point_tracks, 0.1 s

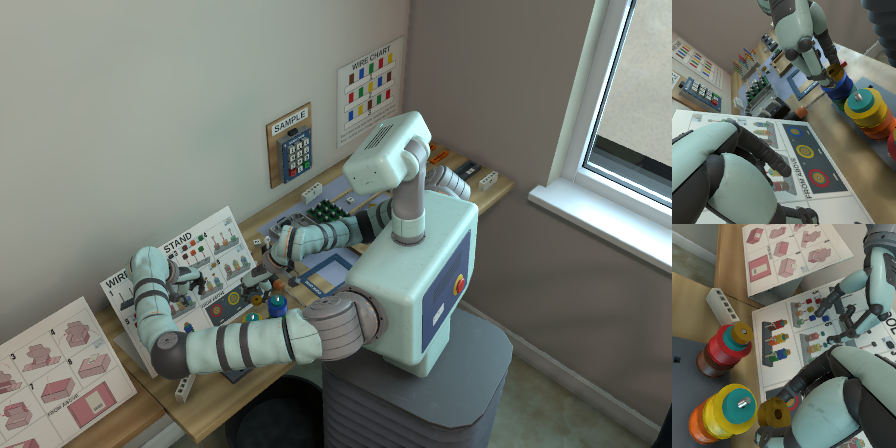R -198 188 1718, 0 74 67, -100 6 -6, 13, tips 12 21 104, 12 57 105, 6 38 53. L -349 178 1692, 0 74 67, -60 53 -60, 22, tips 13 -15 105, 13 -63 105, 5 -37 62. Base. Camera 1441, 0 -74 -67
0: (251.7, 265.1, 1.637)
1: (262.2, 298.4, 1.719)
2: (248.8, 299.2, 1.717)
3: (0.012, 0.021, 0.104)
4: (0.012, 0.057, 0.105)
5: (0.006, 0.038, 0.053)
10: (185.3, 261.0, 1.612)
11: (186.0, 300.8, 1.679)
12: (198.3, 290.7, 1.704)
13: (0.013, -0.015, 0.105)
14: (0.013, -0.063, 0.105)
15: (0.005, -0.037, 0.062)
base: (0.000, 0.000, 0.000)

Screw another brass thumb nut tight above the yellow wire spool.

0: (246.3, 272.2, 1.631)
1: (254.2, 305.5, 1.713)
2: (246.1, 306.3, 1.710)
3: (0.012, 0.032, 0.102)
4: (0.014, 0.046, 0.102)
5: (0.006, 0.038, 0.052)
10: (185.4, 261.0, 1.612)
11: (186.1, 300.8, 1.679)
12: (198.4, 290.6, 1.704)
13: (0.013, -0.016, 0.105)
